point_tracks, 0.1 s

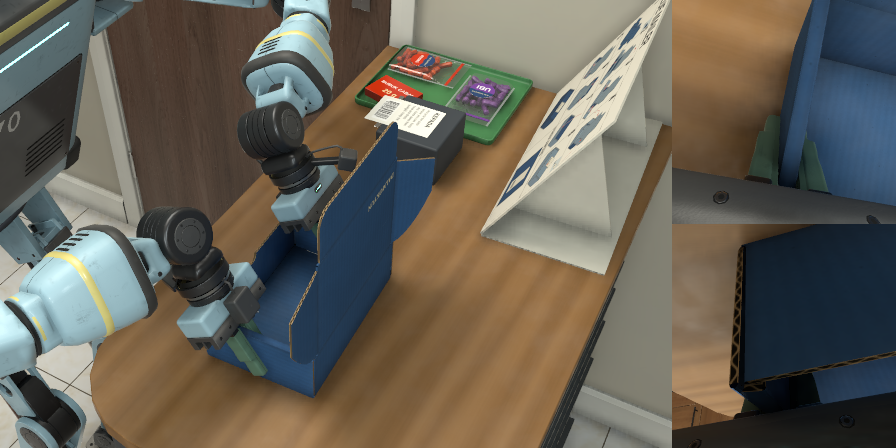R -98 177 1125, 46 79 42, 45 -61 65, 9. L 4 36 1283, 45 79 42, -45 61 -66, 9. Base. Camera 923, 0 -73 -68
0: (211.6, 290.2, 1.075)
1: (253.6, 368.3, 1.115)
2: (265.0, 352.3, 1.134)
10: (299.8, 181.5, 1.232)
11: (333.3, 253.5, 1.273)
12: (342.2, 241.0, 1.292)
base: (0.000, 0.000, 0.000)

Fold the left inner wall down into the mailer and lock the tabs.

0: (211.2, 289.8, 1.073)
1: (247.6, 375.9, 1.106)
2: (270.8, 342.3, 1.145)
10: (299.0, 183.0, 1.232)
11: (327.2, 263.4, 1.260)
12: (347.8, 233.6, 1.305)
